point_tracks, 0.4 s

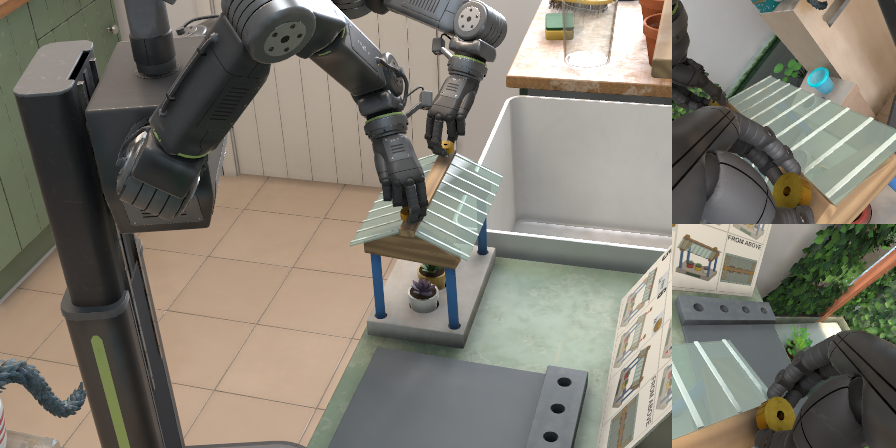R 112 -20 1525, 8 84 53, 28 49 -82, 22, tips 13 22 104, 20 56 105, 5 58 105, -8 36 47, -18 35 43. L 181 -132 1690, 8 84 53, 59 -47 66, 22, tips 13 -22 104, 20 -56 105, 5 -57 105, -8 -35 47, -18 -35 43. Base. Camera 1043, -8 -84 -53
0: (405.7, 138.3, 1.461)
1: (404.7, 202.7, 1.542)
2: (414.3, 216.2, 1.507)
3: (0.013, 0.022, 0.104)
4: (0.020, 0.056, 0.105)
5: (0.005, 0.058, 0.105)
6: (-0.008, 0.036, 0.047)
7: (-0.018, 0.035, 0.043)
10: (442.2, 77.4, 1.626)
11: (450.5, 138.5, 1.704)
12: (437.3, 149.1, 1.676)
13: (0.013, -0.022, 0.104)
14: (0.020, -0.056, 0.105)
15: (0.005, -0.057, 0.105)
16: (-0.008, -0.035, 0.047)
17: (-0.018, -0.035, 0.043)
base: (0.000, 0.000, 0.000)

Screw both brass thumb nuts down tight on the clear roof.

0: (405.8, 138.0, 1.461)
1: (394.6, 204.7, 1.538)
2: (424.4, 213.5, 1.510)
3: (0.013, 0.017, 0.104)
4: (0.020, 0.062, 0.105)
5: (0.005, 0.063, 0.105)
6: (-0.008, 0.035, 0.050)
7: (-0.018, 0.034, 0.045)
10: (441.9, 77.3, 1.626)
11: (442.3, 136.2, 1.712)
12: (445.6, 151.0, 1.668)
13: (0.013, -0.017, 0.104)
14: (0.020, -0.062, 0.105)
15: (0.005, -0.062, 0.105)
16: (-0.008, -0.034, 0.050)
17: (-0.018, -0.034, 0.046)
